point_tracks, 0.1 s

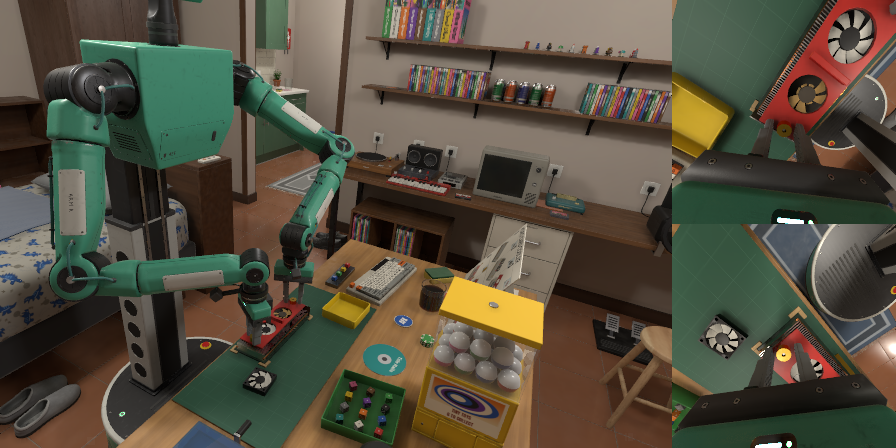R -215 291 1027, -9 91 41, -52 -40 75, 30. L -129 225 1185, -8 91 41, -100 -9 1, 30. Camera 773, 8 -91 -41
0: (253.0, 296.2, 0.977)
1: (256.2, 340.4, 1.008)
2: (249.2, 328.6, 1.046)
10: (293.6, 263.2, 1.135)
11: (283.9, 297.0, 1.185)
12: (300.6, 298.5, 1.184)

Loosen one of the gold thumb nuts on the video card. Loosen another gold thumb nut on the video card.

0: (253.1, 296.2, 0.977)
1: (256.4, 340.4, 1.008)
2: (249.2, 328.7, 1.046)
10: (293.4, 263.2, 1.135)
11: (283.8, 297.1, 1.185)
12: (300.4, 298.5, 1.184)
